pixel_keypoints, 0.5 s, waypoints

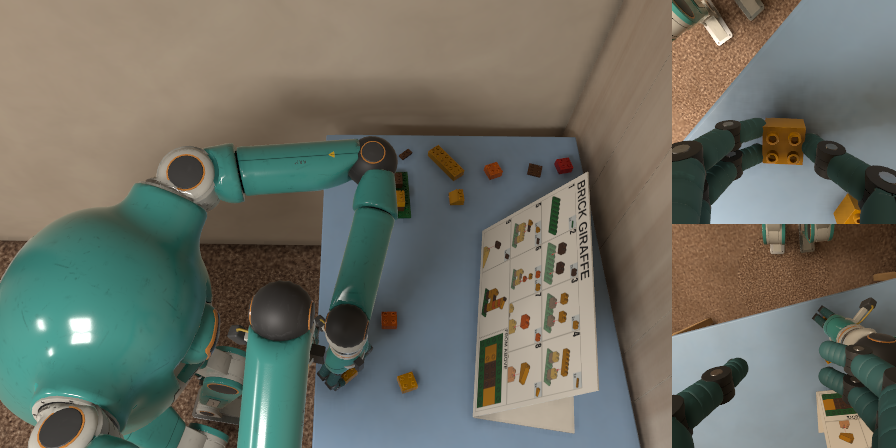R -56 219 917, 2 51 86, 22 -84 49, 55, tips 0 -37 145, 12 35 146, -12 35 146. L 20 288 1252, 1 51 86, 78 -55 31, 25, tips 0 21 144, 12 -21 146, -12 -21 146. Base. Camera 1253, -2 -51 -86

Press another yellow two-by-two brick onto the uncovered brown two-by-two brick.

R454682500453765499467686501t500499500i500500500m500500500 L521606505527637502514649507t500471486i500524491m500525490 B500500500
